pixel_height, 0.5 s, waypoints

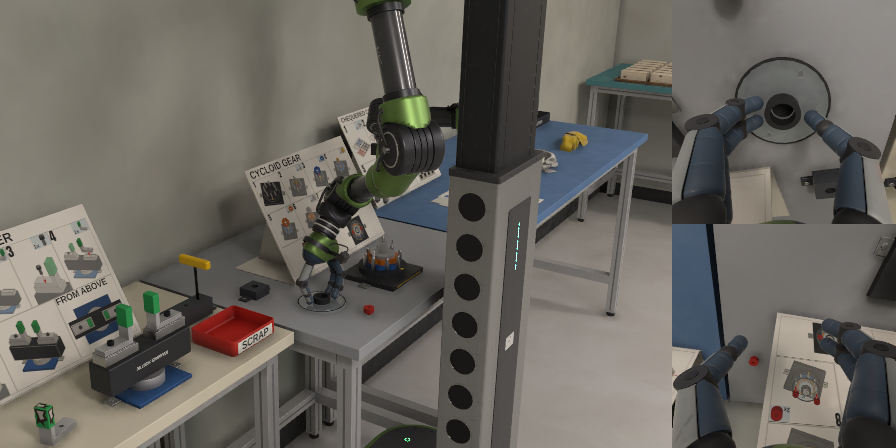R 140 723 2223, -1 100 0, -32 0 -95, 81, tips 0 -50 145, 12 49 147, -12 48 147. L -33 834 1796, 0 100 0, -77 0 -64, 45, tips 0 32 145, 12 -31 147, -12 -31 147. Base. Camera 856, 0 35 94, 100 0 0

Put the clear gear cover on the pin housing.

R386191133500500500499t500500500i500499500m500500500 L320293023500499500485t500495500i500508500m500510500 B500500500
